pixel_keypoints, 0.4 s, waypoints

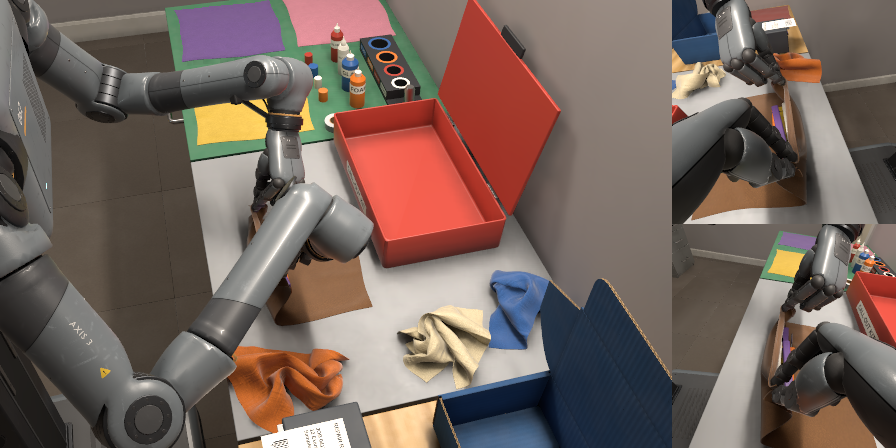R -95 74 1163, -45 70 56, -1 -63 78, 0, tips 15 37 124, 24 50 125, 6 45 63, -14 43 57. L -136 -39 1273, -45 69 57, -46 -72 51, 0, tips 14 -40 124, 24 -52 125, 6 -45 63, -14 -43 56. Base. Camera 971, 1 -69 -72

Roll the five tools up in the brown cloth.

R496499523457579516457567516t503512497i499489495m500500500r500499500 L473404521436468515441480515t503487496i499512495m500500500r500501501 B500500500
